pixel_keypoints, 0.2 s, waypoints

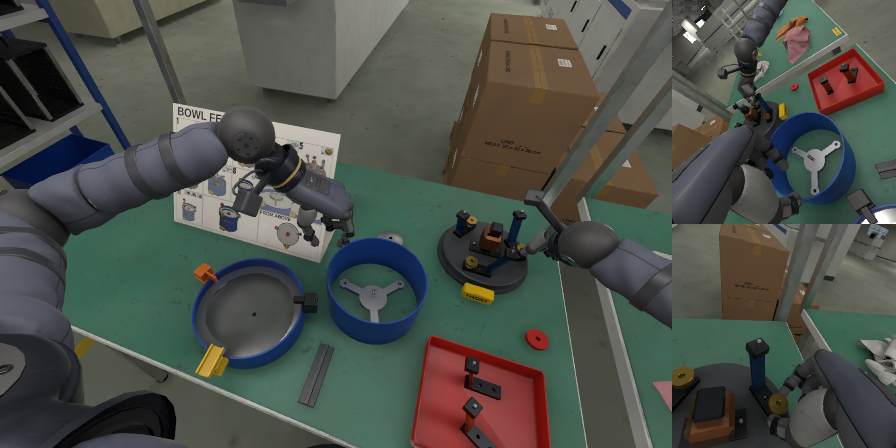R 420 57 687, -20 42 88, 81 -44 39, 13, tips 15 27 124, 15 65 125, 7 45 62, -10 43 56, -22 41 51. L -14 29 538, 0 67 74, -100 -4 3, 17, tips 15 -24 124, 15 -69 125, 6 -43 74, -10 -40 66, -22 -39 59. Base. Head 20 48. Camera 1439, 0 -67 -74

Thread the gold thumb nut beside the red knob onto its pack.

R741490469689531476695522472t500502500i500498500m499499512r500498510l500498508 L490446500t500500500i500500500m500500499r500500500l500500500 B500500500
